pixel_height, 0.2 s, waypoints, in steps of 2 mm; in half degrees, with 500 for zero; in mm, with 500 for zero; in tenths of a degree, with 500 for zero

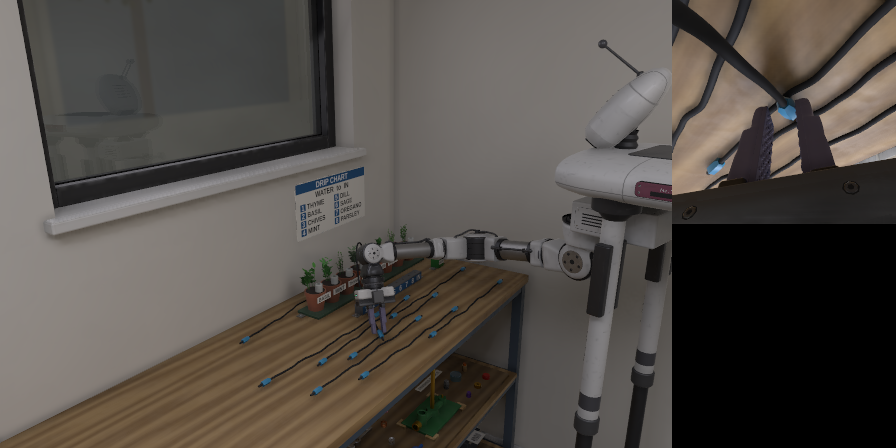R 104 773 1501, 9 92 -39, 97 1 23, 20. Base. Camera 1660, -1 28 96, 100 3 0

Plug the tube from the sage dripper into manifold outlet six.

R378328443500500500500 B500500500
